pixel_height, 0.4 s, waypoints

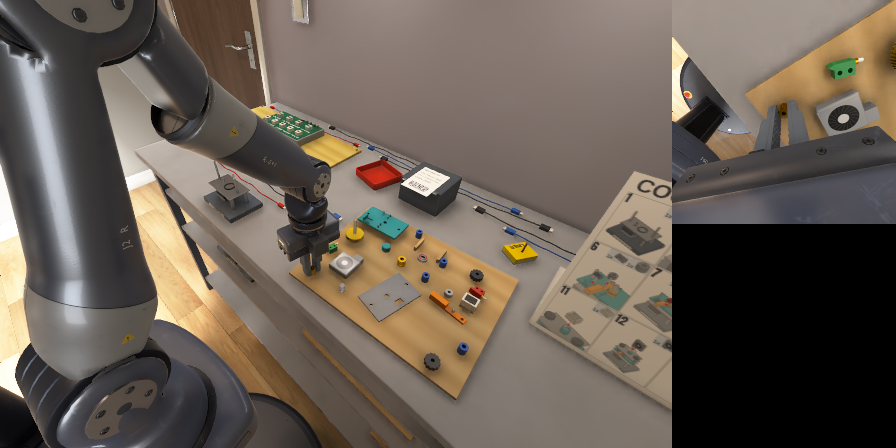R -52 496 416, 0 100 0, 82 0 57, 12. Base. Camera 522, 0 67 74, 100 0 0

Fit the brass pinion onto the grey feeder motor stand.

R309262038499499500488 B500500500
